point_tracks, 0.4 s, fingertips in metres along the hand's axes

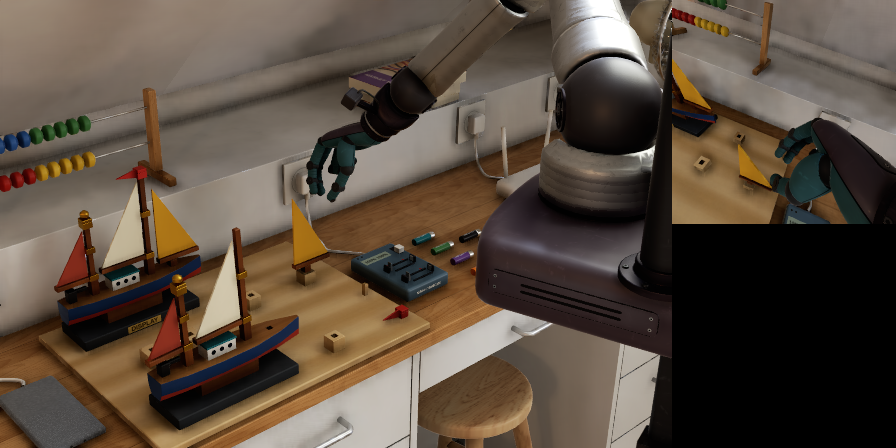R -18 -57 1725, -28 94 19, -65 -33 69, 21, tips 15 29 124, 24 65 125, 6 65 125, -10 40 66, -21 39 59. Base. Camera 891, -1 -90 -45
0: (344.3, 121.0, 1.702)
1: (332.2, 193.1, 1.711)
2: (316.5, 185.5, 1.739)
3 thumb: (0.015, 0.029, 0.124)
4 index: (0.024, 0.065, 0.125)
5 middle: (0.006, 0.065, 0.125)
6 ring: (-0.010, 0.040, 0.066)
7 little: (-0.021, 0.039, 0.059)
base: (0.000, 0.000, 0.000)

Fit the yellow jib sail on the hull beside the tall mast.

0: (332.1, 156.1, 1.713)
1: (320.3, 227.5, 1.723)
2: (304.7, 219.3, 1.751)
3 thumb: (0.015, 0.028, 0.124)
4 index: (0.024, 0.066, 0.125)
7 little: (-0.021, 0.039, 0.060)
